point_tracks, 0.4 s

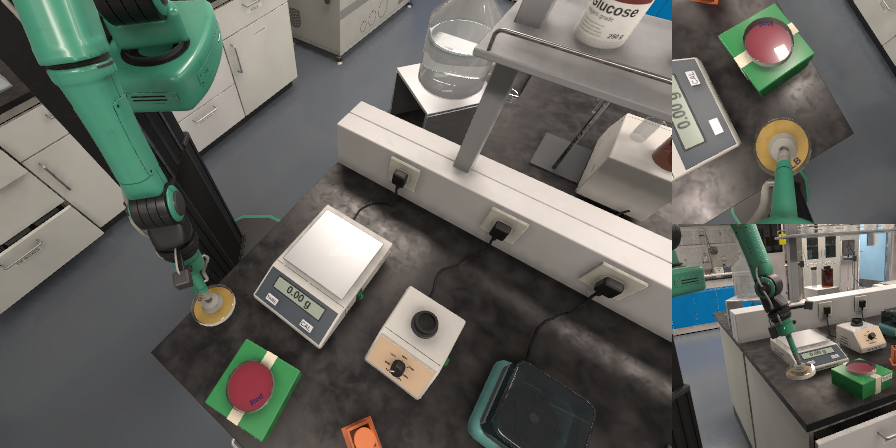R -263 179 691, 8 76 65, -87 37 -32, 0. Camera 742, -2 -53 -85
0: (191.7, 269.4, 0.613)
1: (217.0, 304.5, 0.694)
2: (207.8, 308.7, 0.688)

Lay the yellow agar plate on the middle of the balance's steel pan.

0: (191.3, 268.9, 0.613)
1: (216.5, 304.8, 0.692)
2: (207.2, 309.0, 0.685)
